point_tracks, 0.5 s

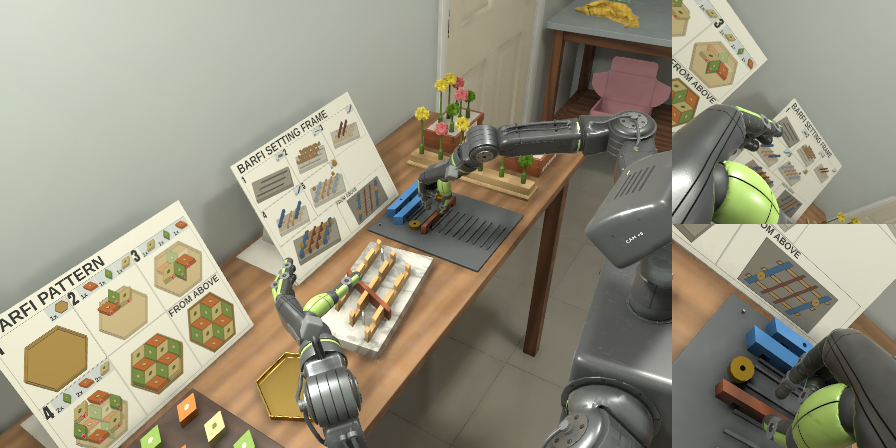R 235 -41 1508, 7 80 59, -80 -31 51, 6, tips 15 32 124, 15 62 126, 6 44 74, -10 40 66, -22 40 59. L -24 76 983, 40 -64 65, 90 12 -43, 96, tips 15 12 123, 21 -106 124, 4 -106 125, -13 -107 122, -28 -104 102. Base. Camera 932, -7 -80 -59
0: (434.4, 163.0, 1.437)
1: (438.1, 207.7, 1.501)
2: (428.3, 204.4, 1.515)
3: (0.015, 0.032, 0.124)
4: (0.015, 0.062, 0.126)
5: (0.006, 0.044, 0.074)
6: (-0.010, 0.040, 0.066)
7: (-0.022, 0.040, 0.059)
10: (285.3, 329.3, 0.905)
11: (353.6, 277.2, 0.959)
12: (287.7, 265.8, 1.008)
13: (0.015, 0.012, 0.123)
14: (0.021, -0.106, 0.124)
15: (0.004, -0.106, 0.125)
16: (-0.013, -0.107, 0.122)
17: (-0.028, -0.104, 0.102)
base: (0.000, 0.000, 0.000)

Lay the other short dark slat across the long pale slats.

0: (434.4, 168.5, 1.445)
1: (437.2, 212.5, 1.511)
2: (429.1, 209.7, 1.522)
3: (0.015, 0.037, 0.124)
4: (0.016, 0.056, 0.126)
7: (-0.021, 0.040, 0.059)
10: (285.3, 329.3, 0.905)
11: (353.6, 277.3, 0.959)
12: (287.7, 265.7, 1.008)
